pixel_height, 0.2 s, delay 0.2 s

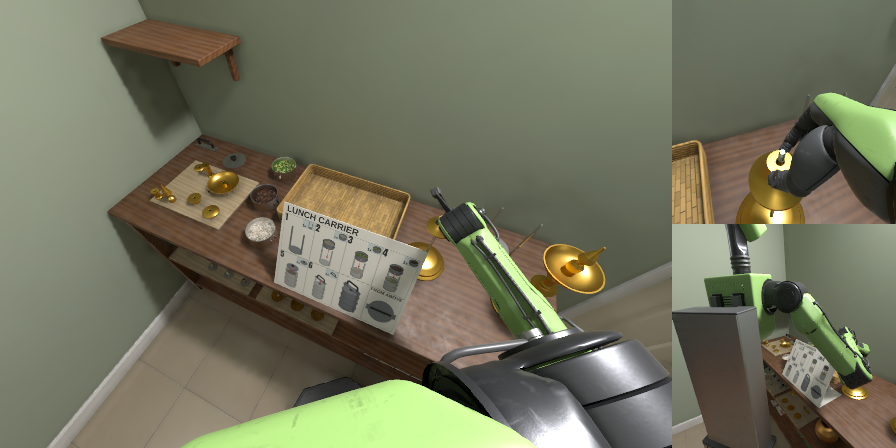R 310 593 446, -16 89 42, 92 -2 40, 14, tips 15 26 124, 15 66 125, 6 45 63, -10 43 56. Base. Head -14 54. Camera 845, 0 81 59, 100 0 0

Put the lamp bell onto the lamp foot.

R436234172500478500486t504531488i505471488m500500500r500500500 B500500500
